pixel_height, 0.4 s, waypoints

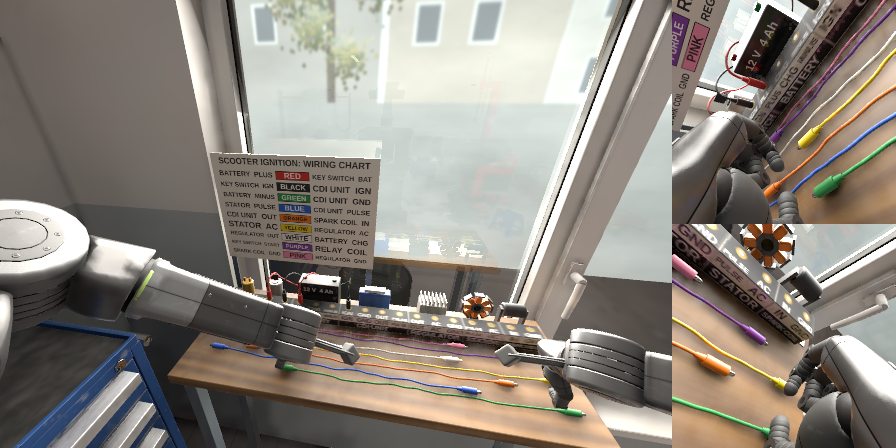R 406 495 320, 23 97 -5, 36 -3 93, 10, tips 18 29 106, 18 65 108, 7 43 74, -10 40 66, -21 40 59. L -114 495 399, -38 92 6, -8 3 -100, 10, tips 17 -29 106, 18 -65 108, 7 -43 74, -10 -40 66, -22 -39 59. Base. Camera 546, 0 43 90, 100 0 0

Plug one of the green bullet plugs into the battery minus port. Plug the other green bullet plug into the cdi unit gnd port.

R577402036493479476500t500500500i500500500m500500500r500500500l500500500 L287358038501509507501t500500500i499500500m500500500r500500499l500500500 B500500500
